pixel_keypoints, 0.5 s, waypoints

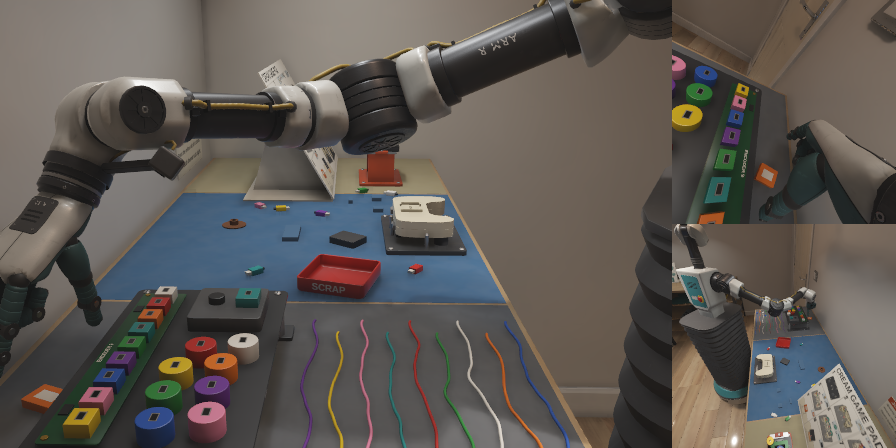R -278 112 613, -4 95 32, -44 28 -86, 71, tips 15 -12 123, 15 106 124, 6 43 75, -10 40 66, -21 39 60. Base. Camera 372, 0 -95 -31

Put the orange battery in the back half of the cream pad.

R201580546240717529185770563t501517498i500488501m500500500r500500500l500500500 B500500500
